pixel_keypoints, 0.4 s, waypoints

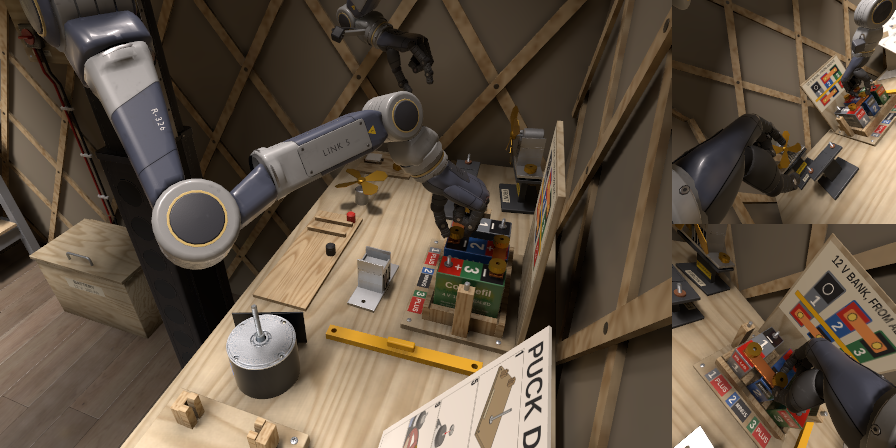R 201 11 739, 5 81 58, 100 -1 -7, 9, tips 15 31 124, 16 66 125, 6 45 63, -10 42 57, -22 42 51. L 182 -311 978, 41 90 17, -56 10 82, 31, tips 15 -15 125, 15 -78 125, 6 -43 74, -10 -41 66, -22 -39 59. Base. Camera 574, -5 -82 -57

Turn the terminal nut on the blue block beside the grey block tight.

R628413499614505506624513490t501511497i501488497m500500500r500500500l500500500 L560211501574294498588284504t500501500i500500500m500499499r500500499l500500499 B500500500
